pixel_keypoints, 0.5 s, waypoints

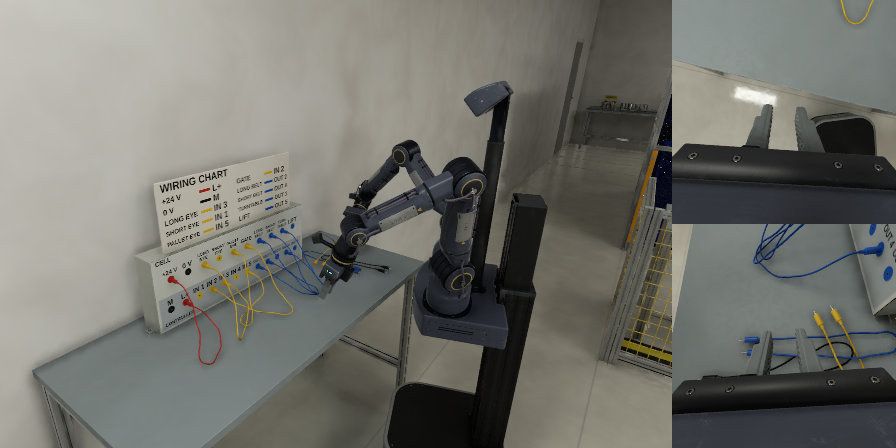R 53 41 1915, -42 86 -28, -82 -22 53, 26. L -29 195 1242, -35 80 49, 46 -32 83, 26. Base. Camera 890, 2 -93 -37

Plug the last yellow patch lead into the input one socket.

R507482501 L504552500 B500500500
